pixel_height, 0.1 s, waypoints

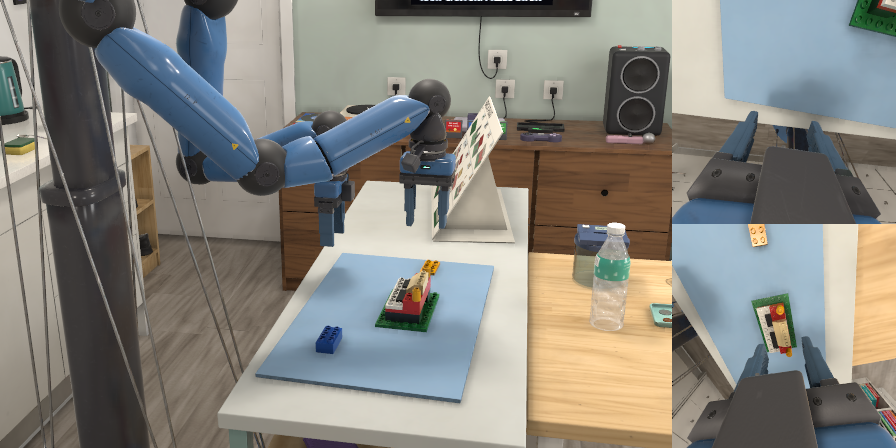R 160 513 1464, 0 100 0, 96 0 -26, 50. L -17 604 1641, 0 100 -1, -26 0 -97, 72. Base. Camera 700, -1 33 94, 100 2 0

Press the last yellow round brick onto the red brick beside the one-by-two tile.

R425218188500500499500 L331233096501500500500 B500500500
